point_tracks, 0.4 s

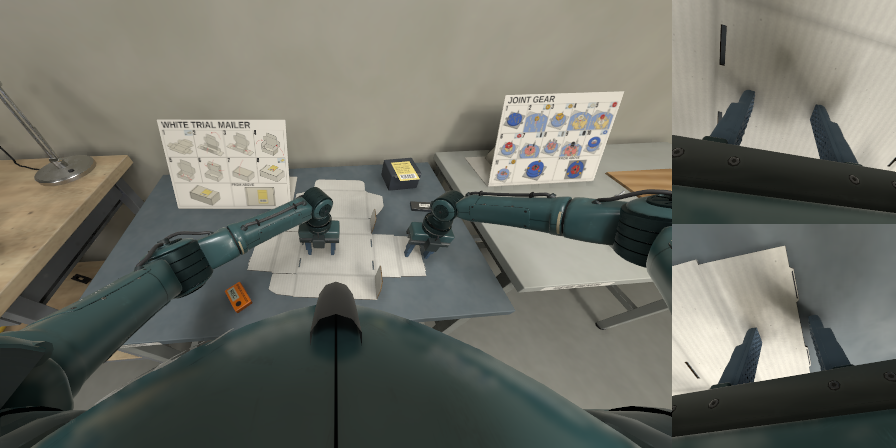R 251 91 694, -9 64 76, 100 9 4, 51. L -46 83 701, 0 64 77, 100 1 -1, 60. Base. Head 0 50. Camera 603, 0 -65 -76
0: (432.2, 228.2, 0.603)
1: (404.8, 251.5, 0.692)
2: (427.1, 253.3, 0.695)
10: (318.1, 225.2, 0.609)
11: (333.1, 249.6, 0.701)
12: (307.5, 249.3, 0.701)
base: (0.000, 0.000, 0.000)
head: (0.000, 0.871)

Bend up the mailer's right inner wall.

0: (426.8, 228.3, 0.606)
1: (400.0, 251.5, 0.695)
2: (422.0, 253.4, 0.699)
10: (318.0, 228.0, 0.617)
11: (332.7, 252.1, 0.708)
12: (307.3, 251.9, 0.708)
